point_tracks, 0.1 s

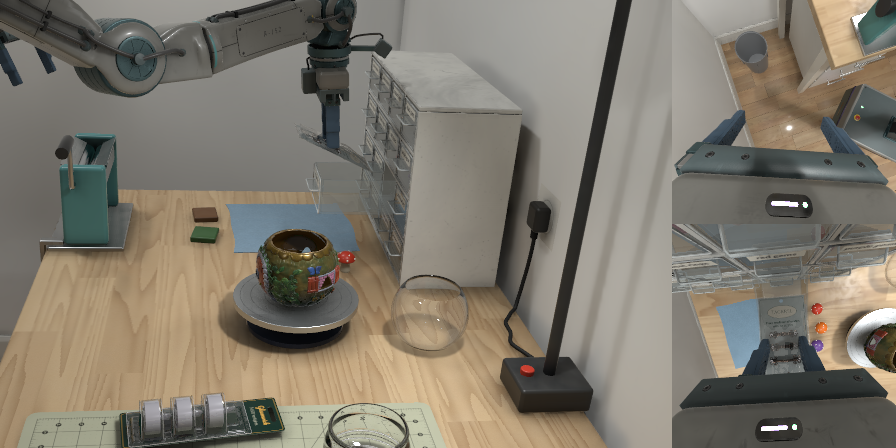R -9 -146 1377, 1 91 41, 14 40 -91, 42. L -629 -314 1725, 36 89 27, -26 37 -89, 110. Camera 614, 7 -92 -39
0: (328.5, 63.3, 1.328)
1: (327.3, 129.4, 1.405)
2: (332.4, 140.8, 1.349)
10: (5.4, 16.6, 1.692)
11: (13.3, 79.0, 1.667)
12: (50.0, 65.7, 1.783)

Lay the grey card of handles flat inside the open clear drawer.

0: (335.7, 77.7, 1.340)
1: (335.5, 143.2, 1.414)
2: (340.5, 153.9, 1.361)
10: (5.5, 16.7, 1.693)
11: (13.3, 79.1, 1.667)
12: (50.1, 65.7, 1.783)
